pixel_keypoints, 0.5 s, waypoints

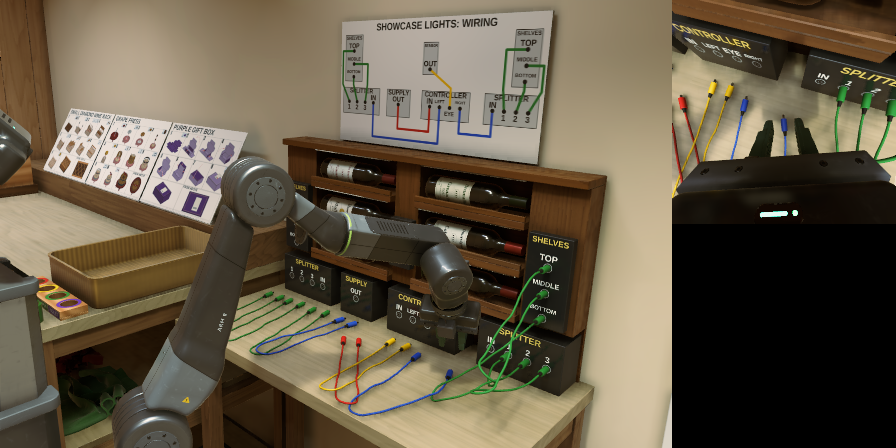R 240 242 1211, 18 70 69, 93 11 -35, 30. Base. Camera 1414, 1 -97 -26

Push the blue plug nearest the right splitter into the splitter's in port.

R609673518599717517622723518 B500500500
